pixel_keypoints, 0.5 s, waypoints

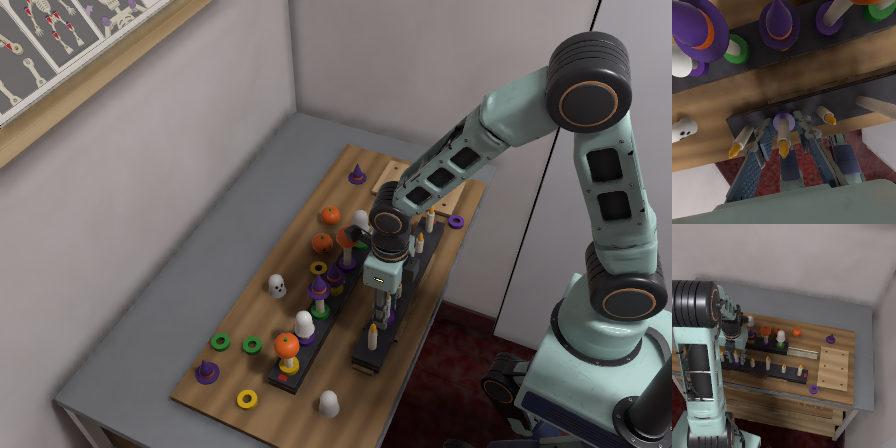R 95 167 1155, 1 69 73, 42 -66 62, 35. Base. Camera 1035, -1 -68 -73

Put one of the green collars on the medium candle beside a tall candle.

R552572504542648502554611507 B500500500
